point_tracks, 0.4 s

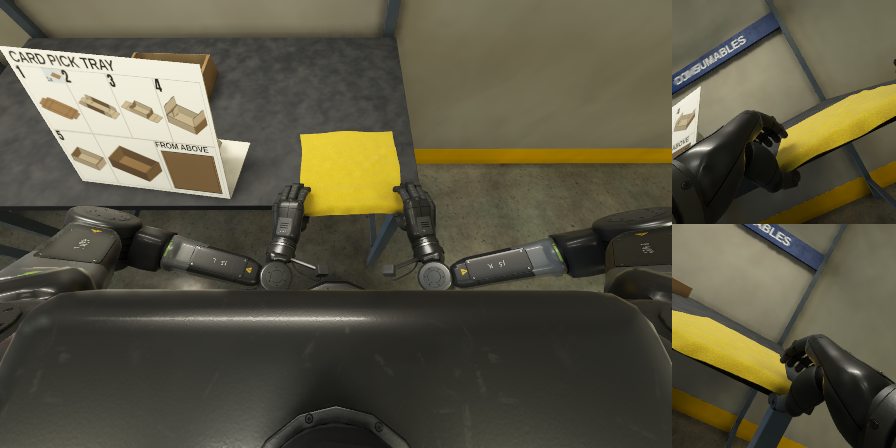R 161 -57 640, -20 -42 88, 0 -90 -43, 51, tips 15 15 124, 21 80 125, 4 81 125, -13 79 122, -27 81 109. L -79 -55 646, 21 -41 89, 0 91 42, 55, tips 15 -13 124, 21 -82 126, 4 -83 125, -13 -82 121, -28 -84 109. Base. Head 0 66. Camera 574, 0 -39 -92
0: (419.2, 219.7, 0.534)
1: (394.5, 213.6, 0.655)
2: (397.4, 188.3, 0.625)
3: (0.015, 0.015, 0.124)
4: (0.021, 0.080, 0.125)
5: (0.004, 0.081, 0.125)
6: (-0.013, 0.079, 0.122)
7: (-0.027, 0.081, 0.109)
10: (288.4, 220.7, 0.539)
11: (306.1, 215.4, 0.661)
12: (304.6, 188.8, 0.630)
13: (0.015, -0.013, 0.124)
14: (0.021, -0.082, 0.126)
15: (0.004, -0.083, 0.125)
16: (-0.013, -0.082, 0.121)
17: (-0.028, -0.084, 0.109)
base: (0.000, 0.000, 0.000)
head: (0.001, 1.152)

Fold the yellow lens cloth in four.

0: (420.1, 220.7, 0.527)
1: (395.0, 213.7, 0.647)
2: (397.9, 189.4, 0.619)
3: (0.015, 0.018, 0.124)
4: (0.021, 0.078, 0.125)
5: (0.004, 0.079, 0.125)
6: (-0.013, 0.076, 0.122)
7: (-0.027, 0.079, 0.109)
10: (287.5, 222.2, 0.528)
11: (305.6, 215.9, 0.650)
12: (304.1, 190.3, 0.620)
13: (0.015, -0.017, 0.124)
14: (0.021, -0.081, 0.126)
15: (0.004, -0.080, 0.125)
16: (-0.013, -0.078, 0.121)
17: (-0.028, -0.080, 0.109)
